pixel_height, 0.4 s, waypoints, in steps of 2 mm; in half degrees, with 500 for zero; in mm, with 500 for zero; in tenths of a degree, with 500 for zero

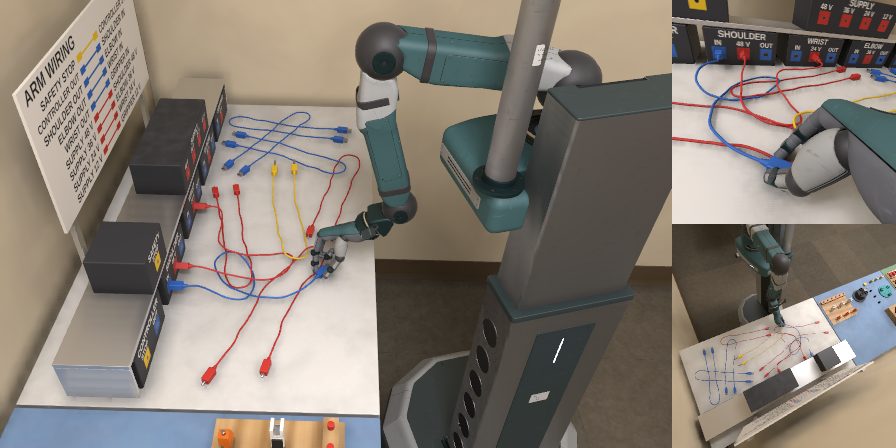R -19 998 972, -33 84 -43, -80 -1 60, 4, tips 15 33 125, 16 60 126, 6 44 70. Base. Camera 1814, 1 66 75, 100 -1 0

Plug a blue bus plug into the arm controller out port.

R320270407532464482496t500505499i501494498m500500499 B500500499
